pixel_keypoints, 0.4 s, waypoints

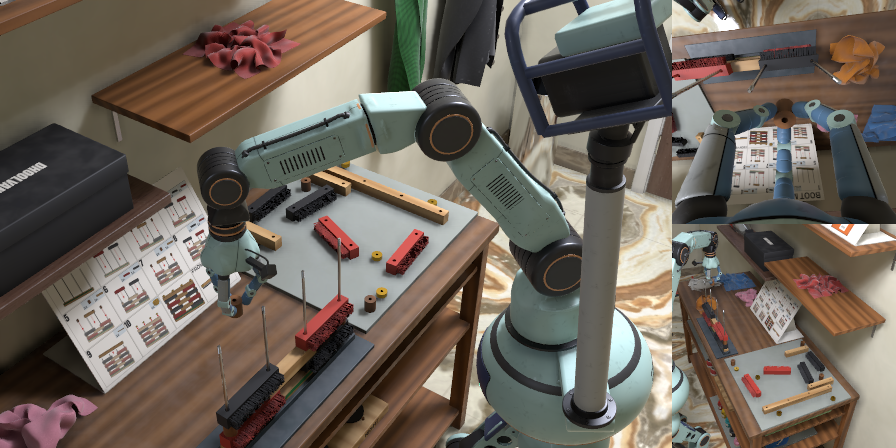R -172 129 1403, 0 79 61, -95 20 -26, 21, tips 0 -18 146, 17 9 147, -16 10 147. Base. Camera 1289, -1 -79 -61

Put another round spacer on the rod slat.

R385545459398626461383633462t500503499i495497498m505497498
